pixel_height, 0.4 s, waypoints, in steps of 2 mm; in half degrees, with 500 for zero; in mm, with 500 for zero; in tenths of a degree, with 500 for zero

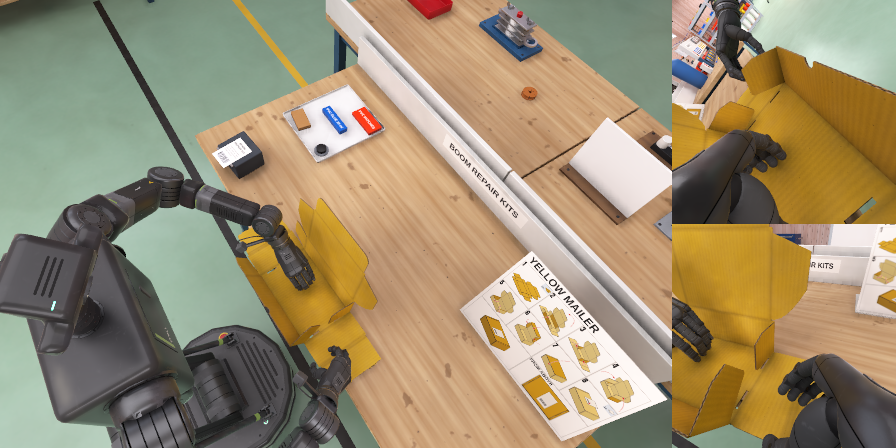R -18 1203 213, -36 81 47, 79 0 61, 46, tips 15 16 124, 21 77 125, 4 78 125, -12 78 121, -28 80 109. L -110 1243 474, 15 99 7, -48 1 88, 80, tips 14 1 124, 21 -94 125, 4 -93 125, -12 -94 122, -28 -95 107. Base. Camera 2060, 1 89 46, 100 -1 0

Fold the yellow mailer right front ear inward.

R348338427524491521500t500500500i500500500m500500500r500500500l500501500 L293276398499500501485t507483501i501505501m500500500r500500500l500500500 B500500500
